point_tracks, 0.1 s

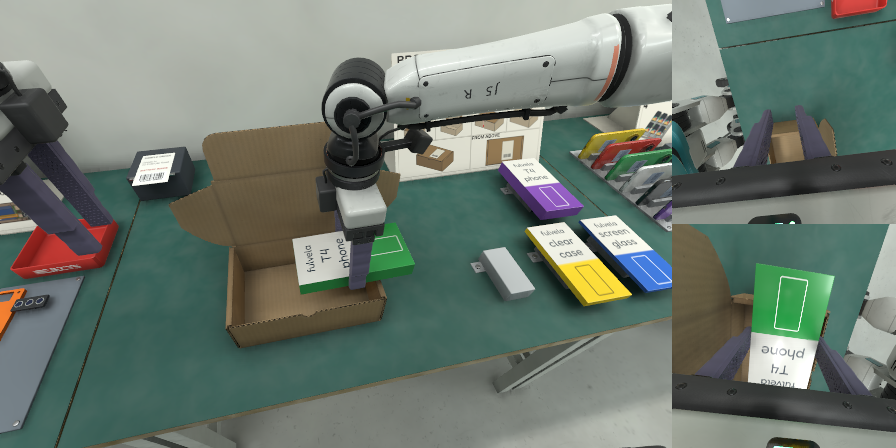R 22 51 490, 1 67 74, 20 72 -66, 90. L -291 7 358, 0 68 74, -20 -72 66, 35. Base. Camera 518, 0 -67 -74
0: (350.8, 200.5, 0.401)
1: (341.0, 229.5, 0.526)
2: (356.9, 283.3, 0.453)
10: (9.7, 140.2, 0.270)
11: (97.5, 212.9, 0.376)
12: (81.9, 246.6, 0.340)
base: (0.000, 0.000, 0.000)

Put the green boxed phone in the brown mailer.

0: (307.9, 207.5, 0.404)
1: (308.2, 236.4, 0.525)
2: (317.5, 285.9, 0.460)
10: (9.4, 140.3, 0.270)
11: (97.4, 212.9, 0.376)
12: (81.9, 246.7, 0.340)
base: (0.000, 0.000, -0.001)
